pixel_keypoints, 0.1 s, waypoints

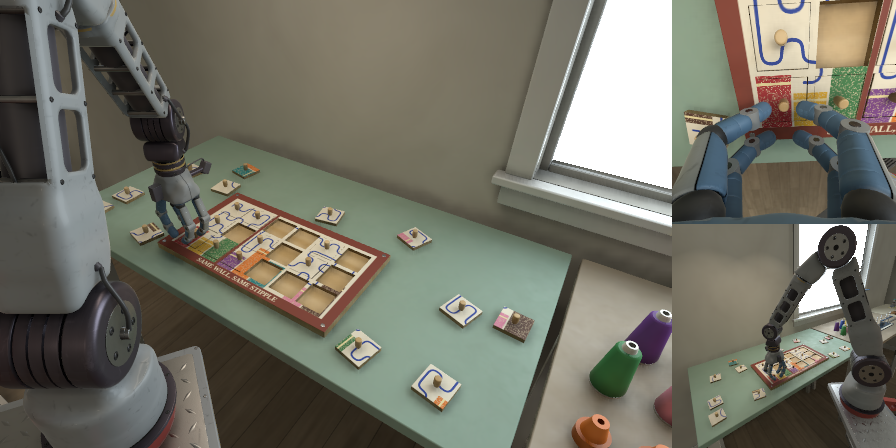R -324 15 918, 0 81 59, 82 34 -46, 25, tips 18 -21 147, 18 21 146, -18 17 146, -18 -18 146. Base. Camera 604, 1 -81 -59

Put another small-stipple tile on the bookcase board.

R336428498342496497354505500t500501500i500499500m500502500r500499500 B500500500
